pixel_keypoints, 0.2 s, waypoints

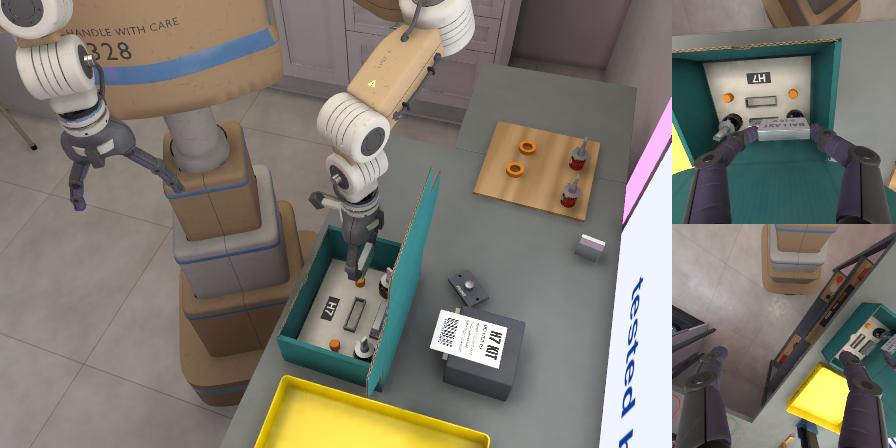R -311 -44 869, 7 59 80, 98 -18 5, 126, tips 0 -74 146, 0 74 147. L 49 56 1005, 8 59 80, 37 -76 53, 54, tips 0 36 146, 0 -35 146. Base. Camera 985, -7 -59 -80

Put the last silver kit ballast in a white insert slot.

R261369500245467500341442500 L514520497523559493512601500t500485497i500521495 B500500500
